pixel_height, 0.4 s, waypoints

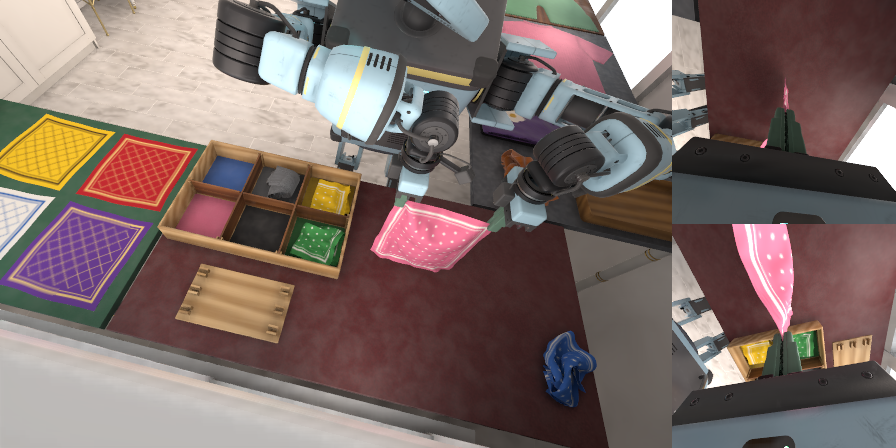R 184 517 374, 1 100 0, -22 0 -97, 2. L 385 525 328, 0 100 0, -21 0 -98, 2. Base. Camera 793, 7 86 51, 100 -9 0

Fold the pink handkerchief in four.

R394210232503500500498 L483234223504500499501 B500500500
